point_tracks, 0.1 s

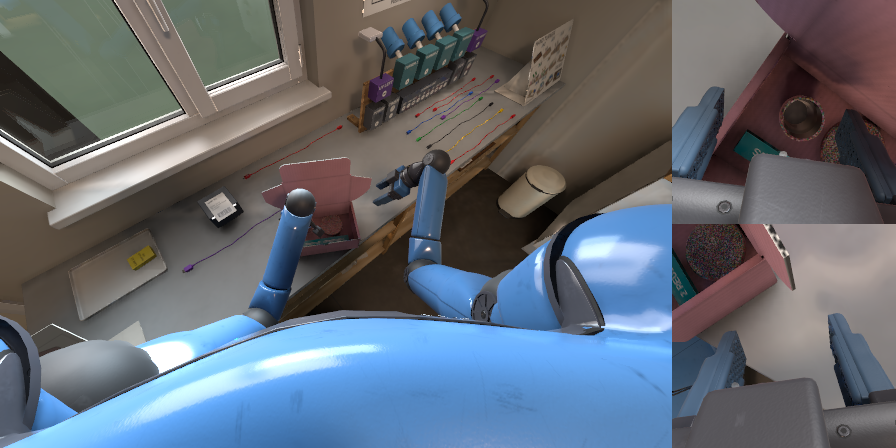R 155 -108 805, -57 28 77, 24 -84 48, 65. L -138 -25 782, -22 12 97, 82 -52 25, 87. Base. Camera 800, 0 -48 -88
0: (405.3, 178.4, 0.712)
1: (376.5, 202.5, 0.784)
2: (379.9, 184.0, 0.825)
10: (297.4, 209.8, 0.666)
11: (308.4, 208.1, 0.796)
12: (282.0, 223.8, 0.769)
base: (0.000, 0.000, 0.000)

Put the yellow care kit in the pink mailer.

0: (405.2, 178.4, 0.712)
1: (376.4, 202.5, 0.784)
2: (379.8, 184.0, 0.826)
10: (282.7, 210.5, 0.662)
11: (292.8, 209.2, 0.791)
12: (269.5, 227.8, 0.760)
